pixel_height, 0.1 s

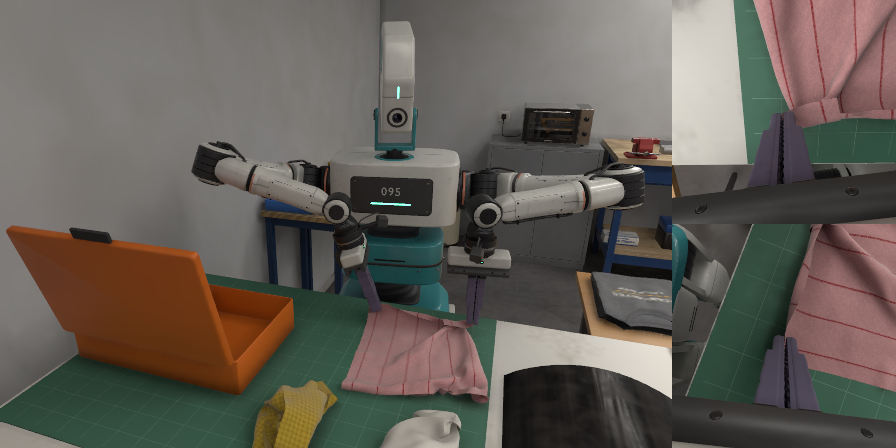R 87 587 1034, 34 94 -4, -13 0 -99, 2. L 304 589 975, 0 100 1, -98 0 20, 2. Base. Camera 629, 0 34 94, 100 1 0

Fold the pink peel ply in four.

R376305031500497500498 L472318026505500499503 B500500500
